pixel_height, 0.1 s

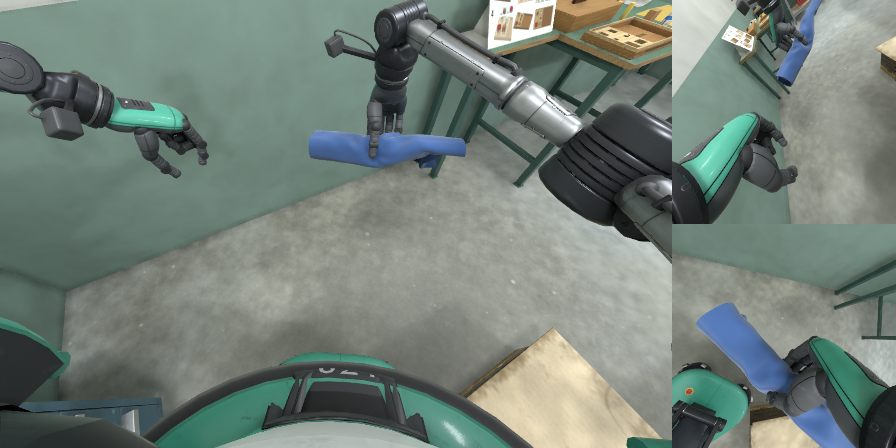R 80 373 437, -5 82 -57, 7 57 82, 24, tips 20 18 125, 21 61 127, 4 53 126, -13 53 121, -28 51 109. L -277 333 352, 0 100 -1, -76 0 -65, 20, tips 15 -22 124, 16 -72 125, 6 -43 74, -10 -41 66, -21 -39 60. Base. Head 4 52. Camera 526, 0 83 55, 100 1 0

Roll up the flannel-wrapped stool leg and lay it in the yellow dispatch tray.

R373149154500500500486t497522495i499485495m500494497r500499500l501498499 L187164193500500500499t500500500i500500500m500500500r500500500l501500499 B502500498
